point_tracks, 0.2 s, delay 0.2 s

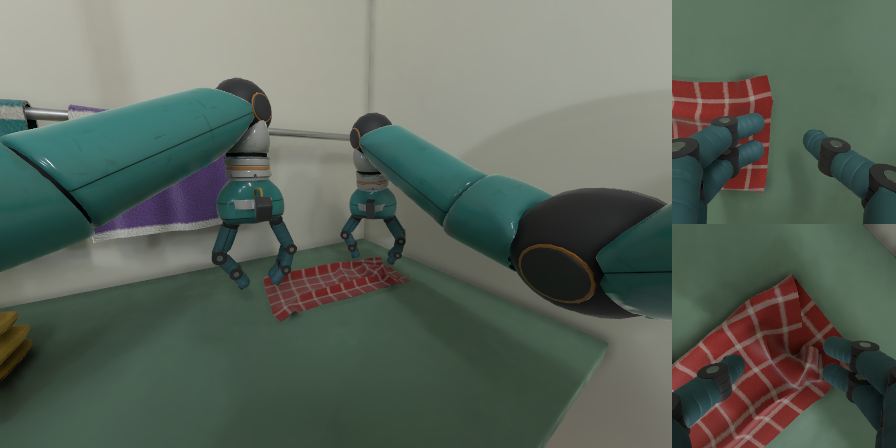R 80 62 487, 8 89 45, 97 4 -25, 59, tips 0 -38 146, 12 37 146, -12 37 147. L -120 79 354, 1 97 25, -89 12 -44, 29, tips 0 23 145, 12 -23 147, -12 -23 147. Base. Head -14 14. Camera 1088, 0 -97 -24
0: (371.7, 199.1, 0.433)
1: (354.0, 250.5, 0.497)
2: (391.2, 253.1, 0.477)
3: (0.000, -0.038, 0.146)
4: (0.012, 0.037, 0.146)
5: (-0.012, 0.037, 0.147)
10: (250.5, 197.2, 0.324)
11: (241.3, 277.6, 0.344)
12: (274.1, 270.7, 0.365)
13: (0.000, 0.023, 0.145)
14: (0.012, -0.023, 0.147)
15: (-0.012, -0.023, 0.147)
base: (0.000, 0.000, 0.000)
head: (-0.245, 0.244)

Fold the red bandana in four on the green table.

0: (371.5, 198.8, 0.433)
1: (350.1, 251.1, 0.494)
2: (394.1, 252.5, 0.477)
3: (0.000, -0.048, 0.146)
4: (0.012, 0.047, 0.146)
5: (-0.012, 0.047, 0.147)
10: (248.8, 196.3, 0.321)
11: (239.2, 276.9, 0.342)
12: (272.6, 269.9, 0.364)
